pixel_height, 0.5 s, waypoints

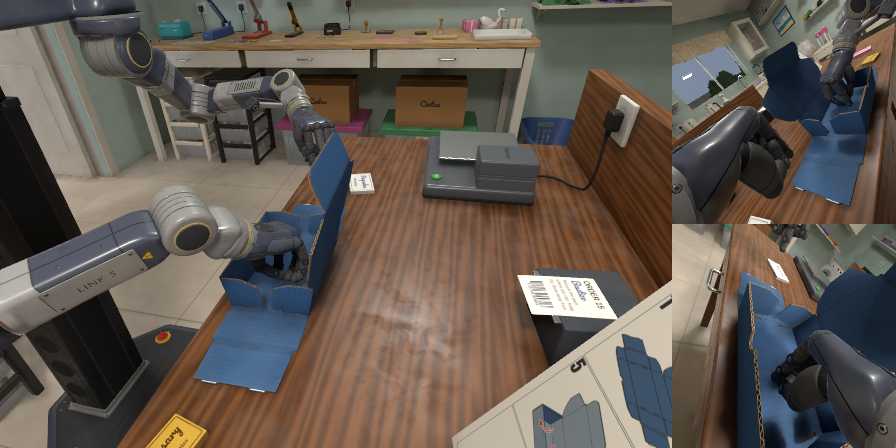R -114 433 522, 11 99 11, 65 -16 74, 0, tips 12 42 119, 23 45 124, 2 49 123, -13 51 122, -27 53 109. L -62 347 768, 15 86 -48, -40 50 77, 0, tips 21 -44 80, 17 -47 124, 6 -44 75, -10 -40 67, -22 -38 60. Base. Camera 448, -2 54 84, 100 4 0

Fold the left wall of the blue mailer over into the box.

R280278002499500503500t500499500i500502501m499505504r500501500l500501500 L318174077495534491500t500500500i500499501m500500500r500500500l500500500
